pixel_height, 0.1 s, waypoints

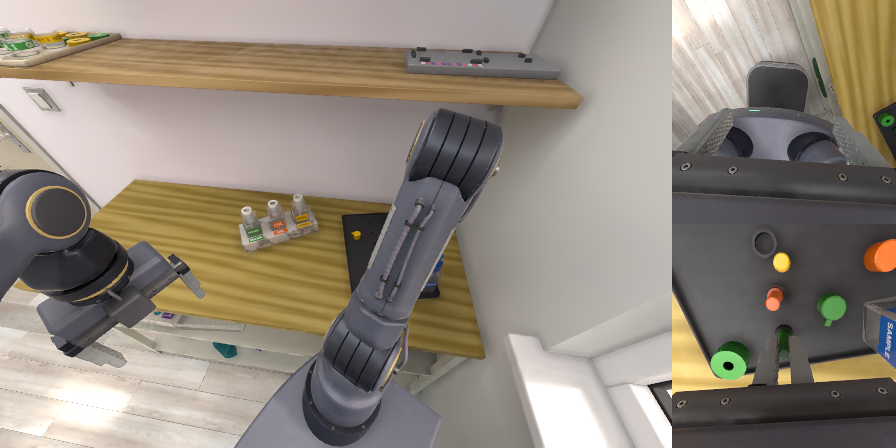R 156 680 390, 0 100 0, 100 0 -3, 11. L -258 361 138, 0 100 0, 59 0 81, 110. Base. Head -54 47. Camera 730, 0 74 68, 100 0 0

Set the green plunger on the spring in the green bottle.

R386277062500500500497 L159320369500500500500 B500500500 E501500
